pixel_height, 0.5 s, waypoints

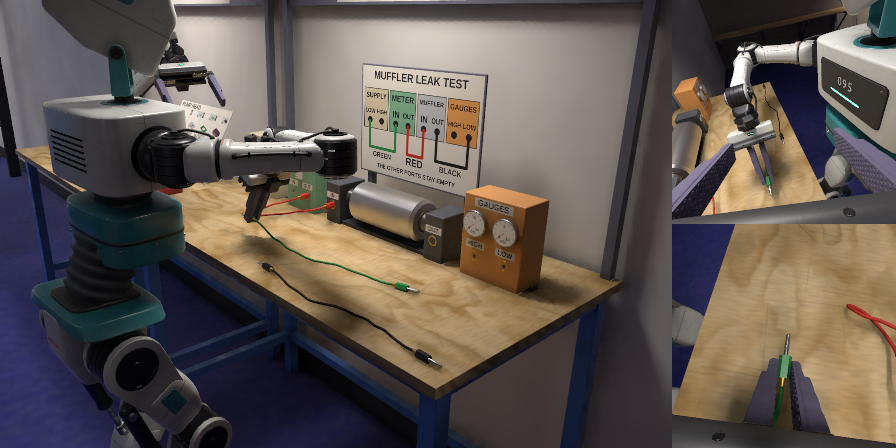R -224 521 1536, -33 88 35, 75 2 66, 16. L -369 233 1619, 43 45 -78, -88 3 -47, 128. Base. Camera 585, 0 33 94, 100 0 0

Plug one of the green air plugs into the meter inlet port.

R255199092501543510485 L196102352 B500500500
